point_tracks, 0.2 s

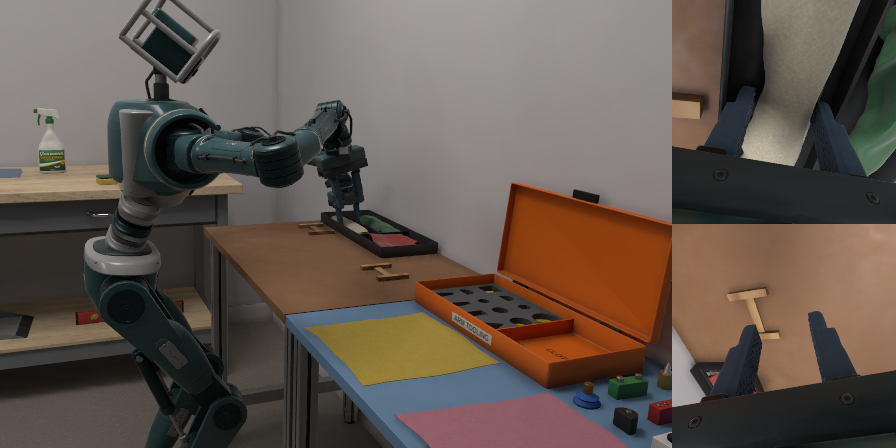R 33 -57 1598, 21 92 32, -90 31 -30, 41. L 45 0 2230, 14 95 29, 91 -24 33, 50. Base. Camera 526, 3 -97 -23
0: (338.2, 151.0, 1.560)
1: (360.0, 195.4, 1.608)
2: (337.3, 203.0, 1.589)
10: (343.7, 188.5, 2.195)
11: (358.0, 220.6, 2.242)
12: (339.1, 225.6, 2.219)
base: (0.000, 0.000, 0.000)

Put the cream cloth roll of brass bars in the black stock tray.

10: (343.7, 188.5, 2.195)
11: (358.3, 220.6, 2.242)
12: (338.9, 225.6, 2.218)
